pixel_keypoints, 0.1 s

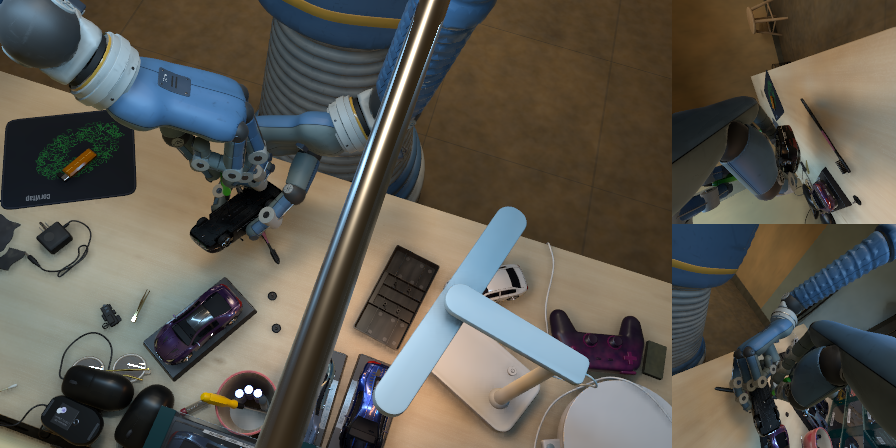R -172 -84 886, 2 58 81, 99 -10 5, 0, tips 27 63 197, 42 86 199, 11 89 199, -19 69 90. L -159 -17 995, -54 84 -1, 78 50 -38, 32, tips 26 -37 198, 27 -117 199, 11 -72 101, -19 -69 90. Camera 993, 6 -44 -90

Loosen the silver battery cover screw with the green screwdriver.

R371328500379418499391411504t501510497i499495498m500495498r500500500 L443392499412491502396474496t501473494i503528494m500500500r500500500
